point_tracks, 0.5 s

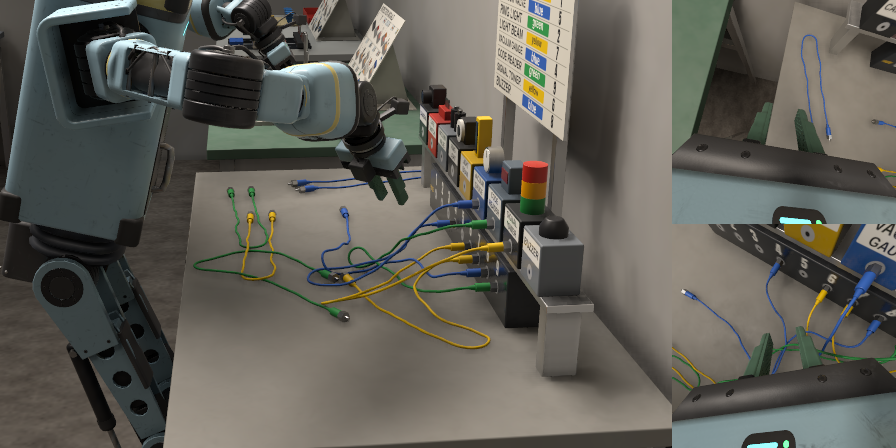R 94 -51 1655, 36 66 67, 77 20 -60, 33. L -72 -310 2227, 56 76 33, 10 33 -94, 33. Base. Camera 649, 0 -94 -33
0: (366.8, 143.3, 1.575)
1: (377.8, 190.6, 1.671)
2: (403.0, 196.1, 1.639)
10: (273.4, 45.3, 2.187)
11: (304.7, 90.4, 2.202)
12: (303.0, 85.8, 2.252)
base: (0.000, 0.000, 0.000)

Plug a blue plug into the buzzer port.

0: (357.8, 140.9, 1.710)
1: (350.2, 183.8, 1.809)
2: (378.4, 185.3, 1.799)
10: (273.4, 45.4, 2.188)
11: (304.7, 90.5, 2.203)
12: (303.0, 85.9, 2.252)
